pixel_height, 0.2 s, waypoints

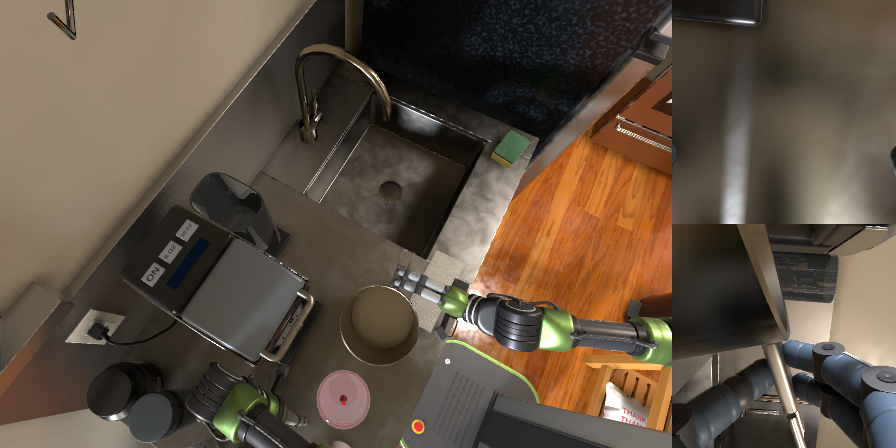R 125 777 163, -91 2 42, -9 -99 -13, 4, tips 0 -13 145, 12 7 145, -12 10 146. L -151 885 -86, 0 100 0, 86 0 -51, 126, tips 0 75 145, 12 -74 147, -12 -74 147. Camera 929, -2 94 35, 100 2 0

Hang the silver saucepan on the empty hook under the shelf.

R411262261518477494497t500529483i500483491m500475486 L275400044500500500500
